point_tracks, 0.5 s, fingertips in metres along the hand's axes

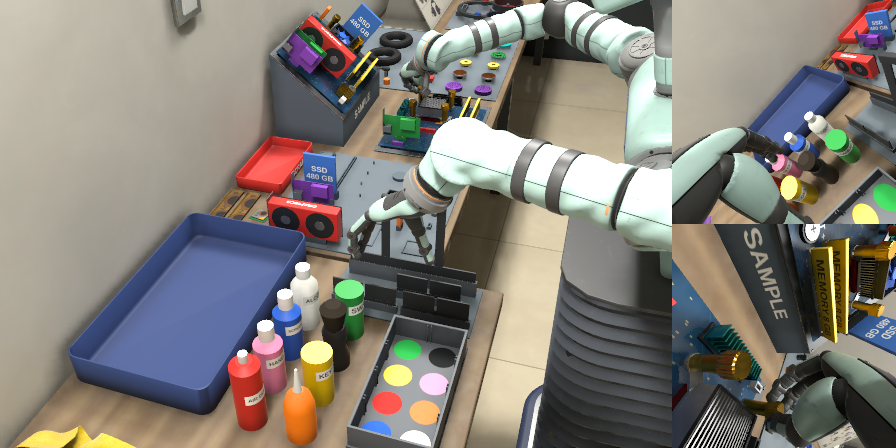R 209 -338 1788, 39 40 83, -76 -36 53, 8, tips 9 27 104, 22 45 103, 5 49 105. L 79 40 979, 9 82 57, 94 12 -33, 81, tips 13 10 103, 18 -89 104, 3 -90 105. Base. Camera 841, -4 -81 -58
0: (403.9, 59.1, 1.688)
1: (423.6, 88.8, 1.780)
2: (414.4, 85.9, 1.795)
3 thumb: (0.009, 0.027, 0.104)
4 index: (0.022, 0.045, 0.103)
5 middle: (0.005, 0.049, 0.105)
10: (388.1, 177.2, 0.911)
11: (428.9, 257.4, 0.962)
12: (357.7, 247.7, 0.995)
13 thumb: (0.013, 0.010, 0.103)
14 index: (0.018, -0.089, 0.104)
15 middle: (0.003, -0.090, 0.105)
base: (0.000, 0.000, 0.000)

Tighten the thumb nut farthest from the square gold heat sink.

0: (403.6, 58.8, 1.688)
1: (425.3, 88.7, 1.777)
2: (413.6, 85.1, 1.796)
3 thumb: (0.008, 0.022, 0.103)
4 index: (0.022, 0.050, 0.104)
5 middle: (0.006, 0.053, 0.105)
10: (388.1, 177.3, 0.911)
11: (428.9, 257.5, 0.962)
12: (357.7, 247.8, 0.995)
